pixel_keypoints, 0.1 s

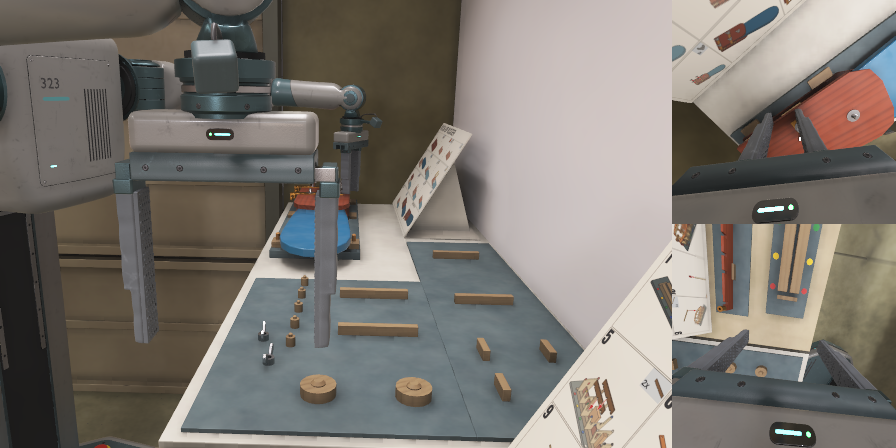R -81 80 433, -1 97 24, -100 -2 2, 128. L 42 -104 1602, -2 97 25, -50 21 -84, 42. Base. Camera 360, 2 -97 -24

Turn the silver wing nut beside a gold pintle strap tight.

R392424500489652500305645500 L505384494498449491509443497 B500500500
